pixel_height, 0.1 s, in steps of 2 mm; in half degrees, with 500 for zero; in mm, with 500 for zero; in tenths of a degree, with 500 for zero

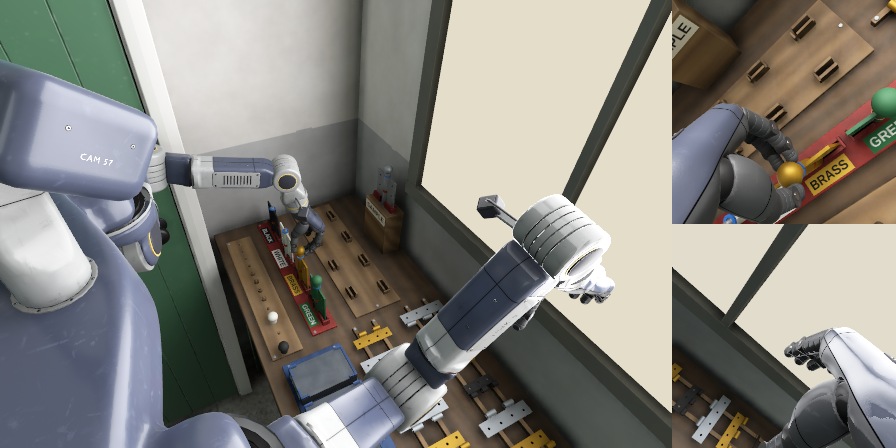R 314 491 377, 0 100 0, 83 0 55, 96, tips 15 -12 123, 21 106 124, 4 106 125, -13 107 122, -28 104 102. L -94 761 768, -38 91 -15, -85 -41 -33, 19, tips 16 -29 124, 24 -63 125, 6 -64 125, -10 -43 56, -22 -42 51. Base. Camera 1749, 0 66 75, 100 0 0

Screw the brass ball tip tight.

R545303629t500500500 L300248494500557500486t500485496i499506498m500506497r500500500l500500500 B500500500
